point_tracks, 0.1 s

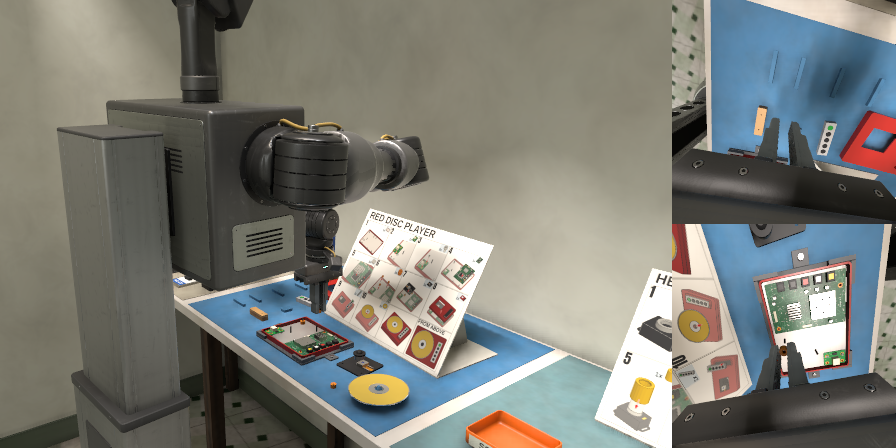R -41 198 1424, -1 97 24, -76 15 -63, 10. L -194 128 1582, -1 97 25, 79 -15 60, 14. Base. Camera 622, 1 -97 -25
0: (317.8, 258.0, 1.395)
1: (322.6, 304.5, 1.434)
2: (312.6, 307.5, 1.415)
10: (260.6, 227.4, 1.552)
11: (267.2, 269.9, 1.592)
12: (256.1, 272.5, 1.572)
base: (0.000, 0.000, 0.000)

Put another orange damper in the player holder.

0: (315.3, 267.5, 1.406)
1: (318.8, 313.7, 1.443)
2: (312.1, 315.7, 1.431)
10: (260.8, 227.5, 1.552)
11: (267.4, 270.0, 1.592)
12: (256.2, 272.5, 1.571)
